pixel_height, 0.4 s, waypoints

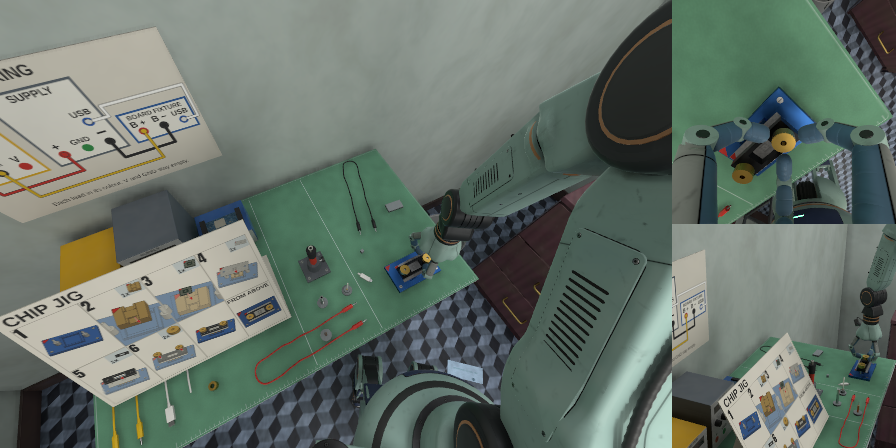R 244 669 270, 0 100 0, 66 0 -75, 34, tips 0 -26 133, 22 13 132, -21 12 132. Base. Camera 709, 0 87 49, 100 0 0

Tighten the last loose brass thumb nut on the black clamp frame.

R427257052500500500501t500501500i501501500m500500501 B500500500
